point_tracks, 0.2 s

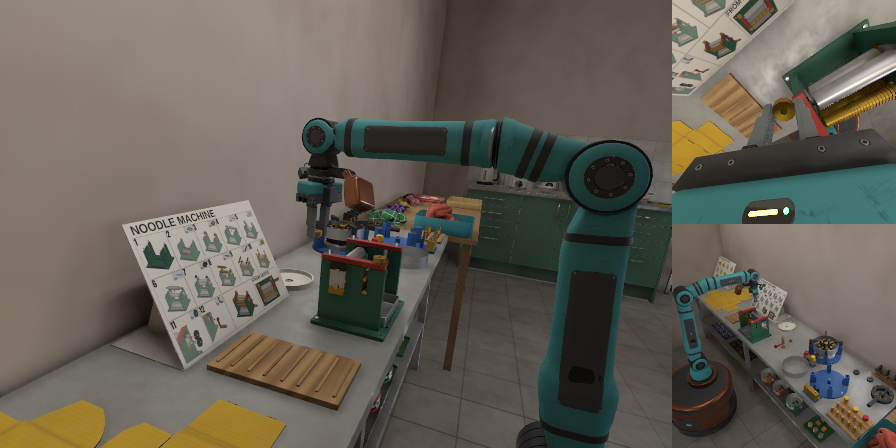R -47 18 935, -9 97 21, 67 -9 74, 28. Base. Camera 455, 8 -97 -21
0: (320.0, 181.1, 0.911)
1: (308.7, 231.5, 0.917)
2: (322.7, 229.3, 0.953)
base: (0.000, 0.000, 0.000)

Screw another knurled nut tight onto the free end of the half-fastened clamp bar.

0: (333.0, 172.7, 0.910)
1: (326.5, 222.7, 0.927)
2: (331.7, 221.7, 0.943)
